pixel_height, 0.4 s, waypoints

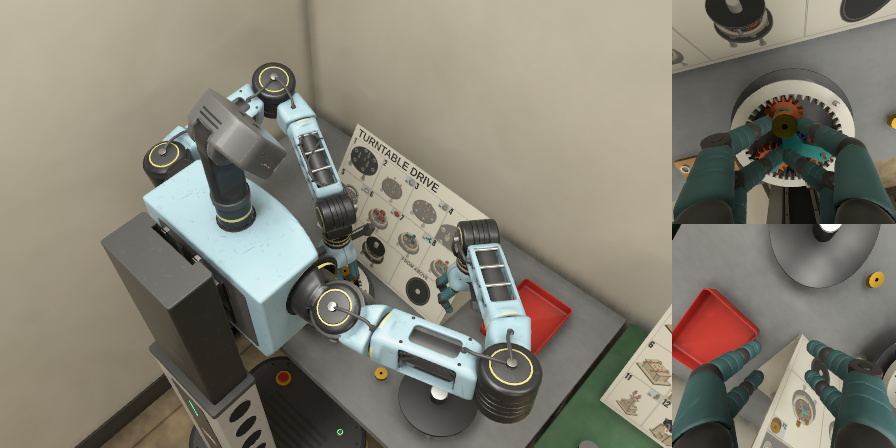R 224 1159 691, 0 100 0, -100 0 -2, 46, tips 19 -31 131, 19 31 131, -19 31 131, -19 -31 131. L -41 1199 791, -1 100 0, 49 1 -87, 21, tips 19 19 131, 19 -18 131, -19 -7 127, -19 5 127. Base. Camera 1310, -3 79 61, 100 4 0

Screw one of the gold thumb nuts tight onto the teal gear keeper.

R462299151501500500499i500500500m500500500r500500500 L339275110500449500508t500503500i500496500m500496500r500503500 B500500500
